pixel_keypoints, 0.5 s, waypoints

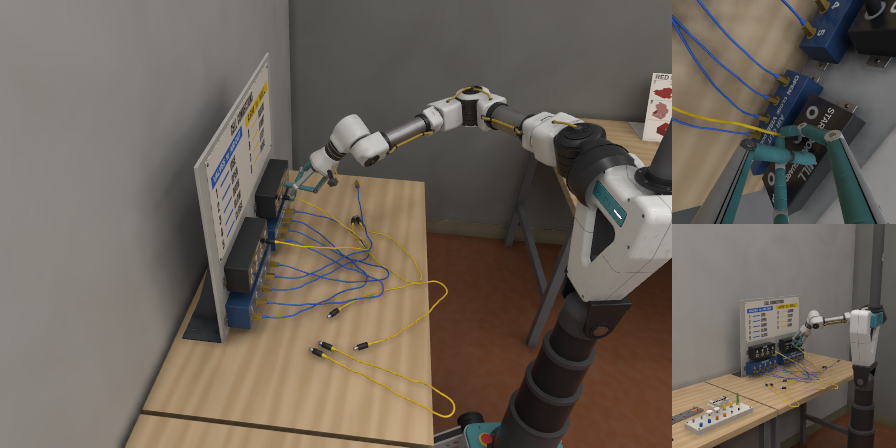R -131 -81 1570, -60 57 56, -78 -56 -27, 24, tips 0 41 169, 6 -4 197, -8 -3 197. Base. Camera 1052, 3 -79 -61

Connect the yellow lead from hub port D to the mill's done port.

R478421500461466500447450498t500500500i487511497m518508496 B500501500
